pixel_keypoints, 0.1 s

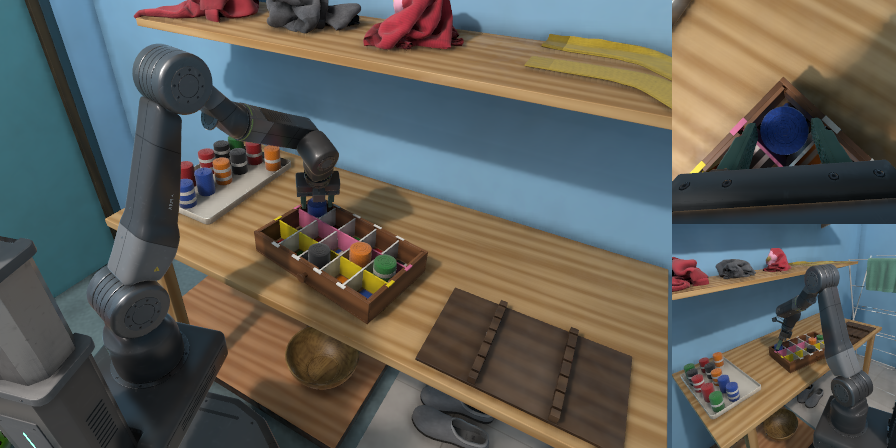R -52 -58 1226, -6 47 88, 99 -6 10, 61. Base. Camera 768, 1 -80 -60

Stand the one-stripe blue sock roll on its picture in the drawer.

R481431500464468500497466501 B500500500
